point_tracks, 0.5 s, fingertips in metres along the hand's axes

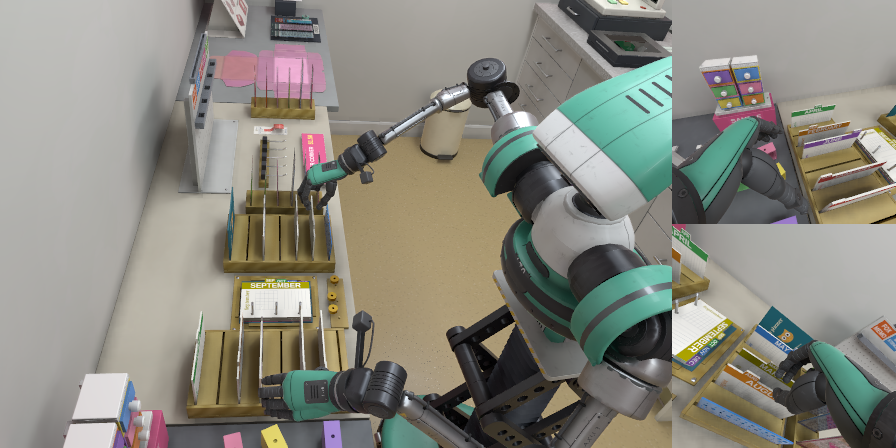R -57 -51 1401, -24 74 63, -97 -13 -21, 13, tips 15 33 125, 23 61 125, 6 61 125, -10 40 66, -21 39 60. L -65 279 940, -17 26 95, 98 -4 18, 96, tips 15 12 123, 21 -106 124, 4 -106 125, -13 -107 122, -28 -104 102. Base. Camera 1001, 9 -75 -65
0: (323.4, 166.9, 1.326)
1: (319.4, 204.5, 1.405)
2: (307.1, 202.8, 1.398)
3 thumb: (0.015, 0.033, 0.125)
4 index: (0.023, 0.061, 0.125)
5 middle: (0.006, 0.061, 0.125)
6 ring: (-0.010, 0.040, 0.066)
7 little: (-0.021, 0.039, 0.060)
10: (306.0, 382.8, 0.826)
11: (330.4, 377.8, 0.950)
12: (265.0, 383.8, 0.929)
13 thumb: (0.015, 0.012, 0.123)
14 index: (0.021, -0.106, 0.124)
15 middle: (0.004, -0.106, 0.125)
16 ring: (-0.013, -0.107, 0.122)
17 little: (-0.028, -0.104, 0.102)
base: (0.000, 0.000, 0.000)

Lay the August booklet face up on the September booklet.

0: (322.0, 178.7, 1.351)
1: (316.8, 214.8, 1.430)
2: (307.4, 213.5, 1.424)
3 thumb: (0.015, 0.038, 0.124)
4 index: (0.023, 0.057, 0.125)
5 middle: (0.006, 0.057, 0.125)
10: (305.9, 382.9, 0.826)
11: (330.4, 377.9, 0.950)
12: (265.0, 383.9, 0.929)
